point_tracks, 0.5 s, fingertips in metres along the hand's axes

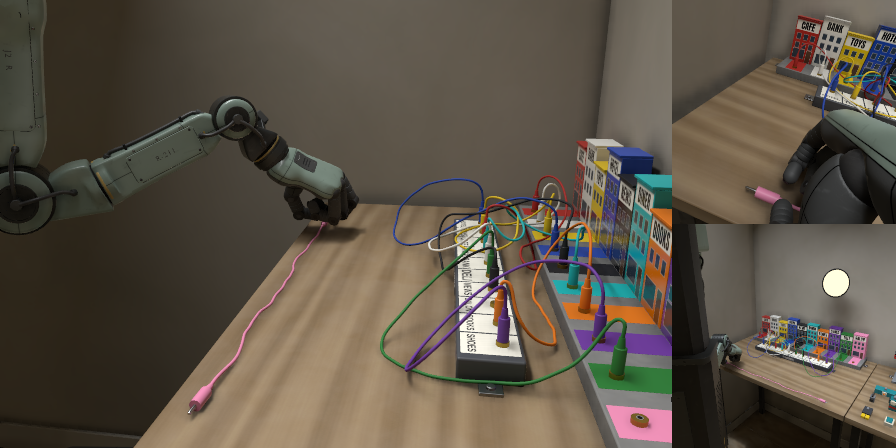R -21 -6 1157, 10 77 62, 98 1 -18, 9, tips 22 37 128, 24 77 131, 8 52 90, -14 48 79. Base. Camera 330, -1 -96 -28
0: (315.7, 165.8, 1.082)
1: (315.8, 219.7, 1.159)
2: (331.1, 219.9, 1.154)
3 thumb: (0.022, 0.037, 0.128)
4 index: (0.024, 0.077, 0.131)
5 middle: (0.008, 0.052, 0.090)
6 ring: (-0.014, 0.048, 0.079)
base: (0.000, 0.000, 0.000)

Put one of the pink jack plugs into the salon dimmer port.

0: (317.3, 175.8, 1.096)
1: (317.1, 228.5, 1.173)
2: (332.3, 228.8, 1.168)
4 index: (0.023, 0.077, 0.131)
